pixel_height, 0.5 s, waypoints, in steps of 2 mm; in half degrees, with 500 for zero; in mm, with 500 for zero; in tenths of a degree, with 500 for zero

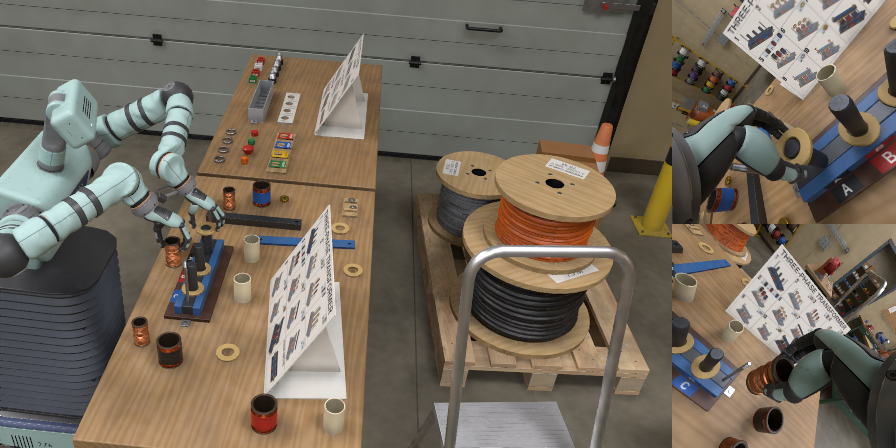R -329 1019 1326, 0 100 0, 100 0 -7, 33, tips 12 15 104, 18 60 105, 3 60 105. L -293 1133 1567, 0 100 0, -100 0 7, 52, tips 13 -7 105, 18 -72 106, 3 -72 105. Base. Camera 2085, 3 58 82, 100 -6 0

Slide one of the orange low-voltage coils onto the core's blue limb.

R172243534500499500486t501513498i499492498m500496499 L206241447500501500485t500493500i500504500m500501500 B500501500
